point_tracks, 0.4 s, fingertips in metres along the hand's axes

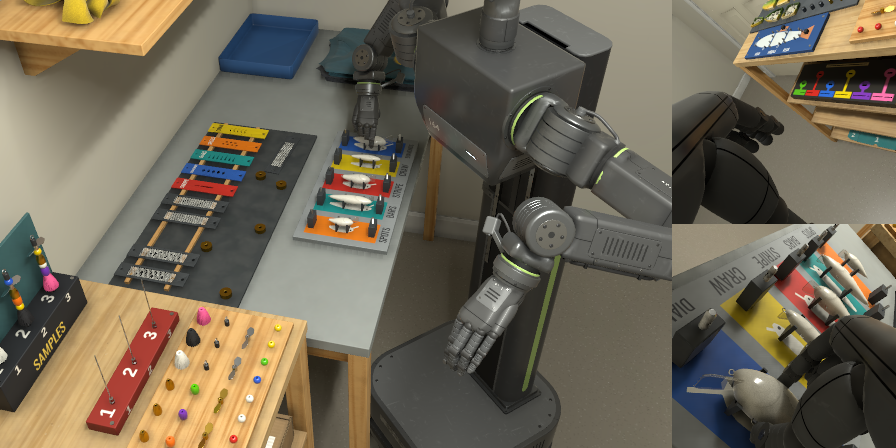R 92 -212 1886, 5 73 68, -15 68 -72, 17, tips 13 17 104, 13 57 105, 5 37 52, -8 36 47, -18 35 43. L 199 171 1075, 2 74 67, 76 -44 47, 81, tips 13 10 103, 18 -89 104, 3 -90 105, -11 -90 102, -24 -88 86. Base. Camera 1963, -2 -74 -67
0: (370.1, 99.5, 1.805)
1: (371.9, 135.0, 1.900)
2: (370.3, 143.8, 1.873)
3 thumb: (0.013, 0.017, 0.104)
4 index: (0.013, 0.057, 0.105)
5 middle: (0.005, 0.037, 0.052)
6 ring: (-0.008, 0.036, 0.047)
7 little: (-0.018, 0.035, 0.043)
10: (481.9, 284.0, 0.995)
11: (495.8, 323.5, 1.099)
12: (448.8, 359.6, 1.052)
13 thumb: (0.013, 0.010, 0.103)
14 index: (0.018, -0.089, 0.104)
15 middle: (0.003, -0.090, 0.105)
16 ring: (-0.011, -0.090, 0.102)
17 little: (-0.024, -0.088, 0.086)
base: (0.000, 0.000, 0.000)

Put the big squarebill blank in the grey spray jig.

0: (370.1, 99.9, 1.805)
1: (372.1, 134.8, 1.902)
2: (370.3, 144.7, 1.872)
3 thumb: (0.013, 0.014, 0.104)
4 index: (0.013, 0.061, 0.105)
6 ring: (-0.008, 0.036, 0.046)
10: (481.7, 283.9, 0.995)
11: (495.8, 323.4, 1.099)
12: (448.7, 359.5, 1.052)
